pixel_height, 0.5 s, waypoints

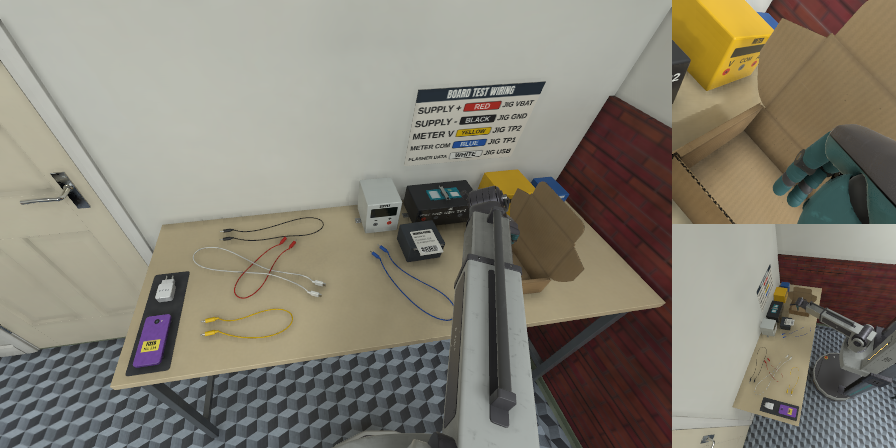R 476 730 637, 0 100 -1, 95 1 31, 36, tips 15 22 122, 21 73 123, 4 73 123, -12 73 120, -27 73 107. Base. Head 0 46. Camera 849, 0 72 69, 100 0 0

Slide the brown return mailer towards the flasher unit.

R488240108500503500501t500500500i500500500r500500500l500500500 B500500500 E499500
